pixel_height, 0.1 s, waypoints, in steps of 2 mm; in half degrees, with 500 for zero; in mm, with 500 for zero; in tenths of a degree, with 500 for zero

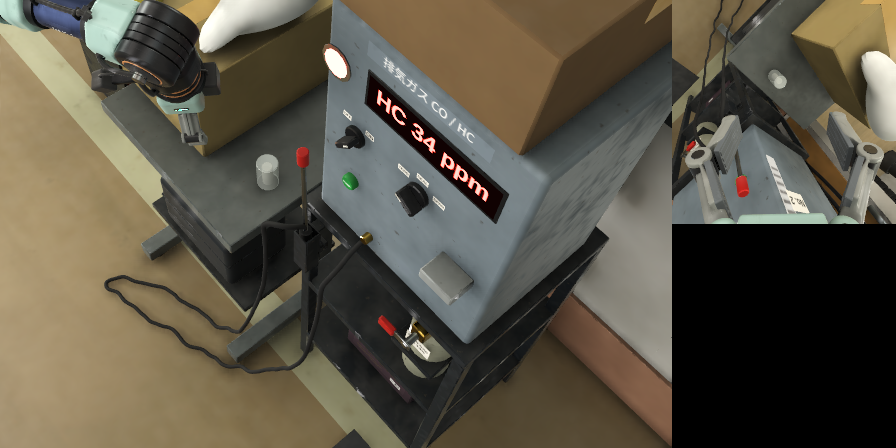R -152 866 683, 5 93 37, -9 -37 93, 80. Base. Camera 1794, 4 86 50, 100 -5 0

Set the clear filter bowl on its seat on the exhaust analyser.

R197104457517527507496
